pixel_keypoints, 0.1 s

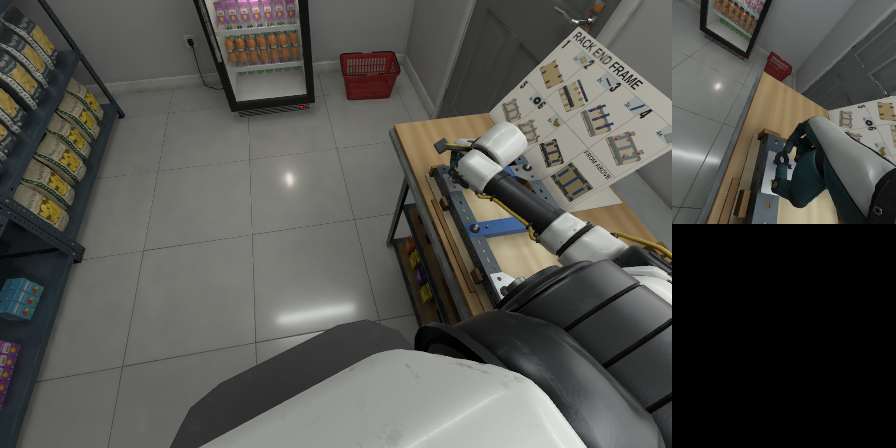R 308 -133 808, 0 54 84, 9 -84 54, 8, tips 17 30 107, 18 62 108, 6 44 65, -10 42 58, -21 41 52. Base. Head -26 57. Camera 709, 0 -54 -84

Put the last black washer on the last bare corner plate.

R632373504616429506615421501t499502499i501495498m500500500r500500500l500500500 B500500500
